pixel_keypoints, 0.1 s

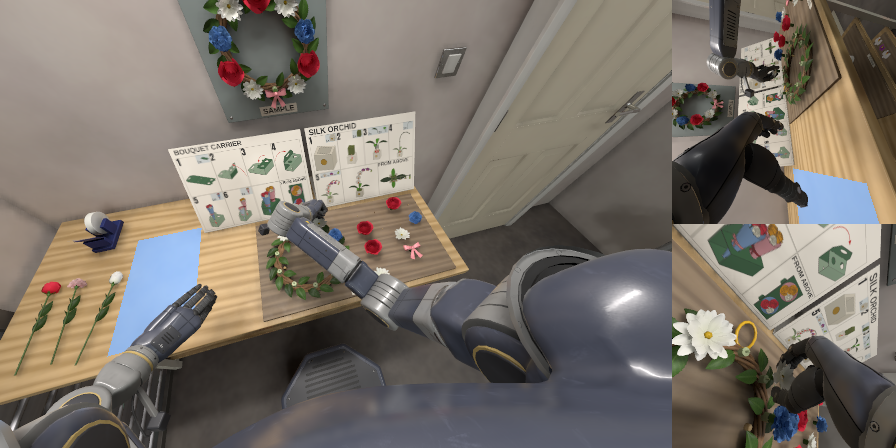R -56 0 767, 43 48 76, -9 -82 57, 25, tips 15 27 124, 24 67 125, 6 66 125, -10 41 61, -22 40 55. L -356 219 547, -40 -4 92, -75 59 -30, 96, tips 15 12 123, 21 -106 124, 4 -106 125, -13 -107 122, -28 -104 102. Base. Head -15 55. Camera 709, 0 -57 -82

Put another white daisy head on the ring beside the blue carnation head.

R465472501484507505484494497t500502499i500499500m500500500r500500501l500500500 L342669500331658500376607500 B500500500
